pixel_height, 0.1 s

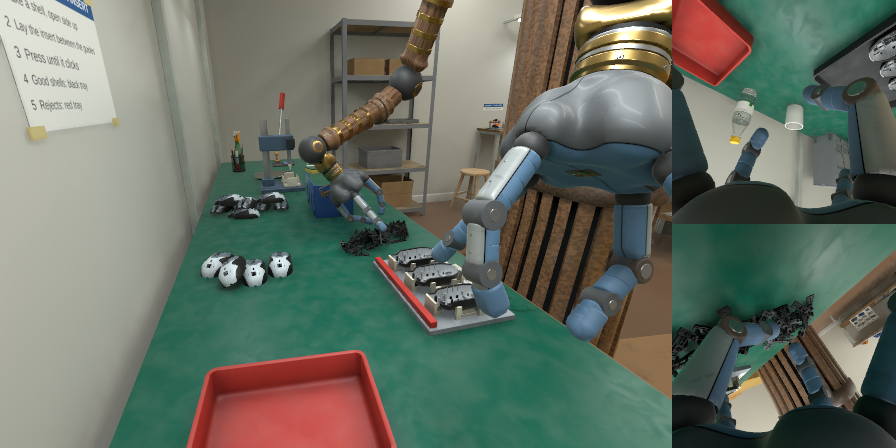R 117 338 993, 66 74 8, 74 -67 9, 23, tips 0 -21 179, 146 0 157, 0 21 179, -146 0 158. L 160 152 220, -31 89 -33, 91 38 17, 72, tips 0 46 179, 146 0 158, 0 -46 179, -146 0 158. Camera 401, -1 35 94, 100 1 0

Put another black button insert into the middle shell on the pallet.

R374215060500500500501t500500500i500500500m500500499r500500500 L542305248500500500499t500500500i499500501m500500500r500500500
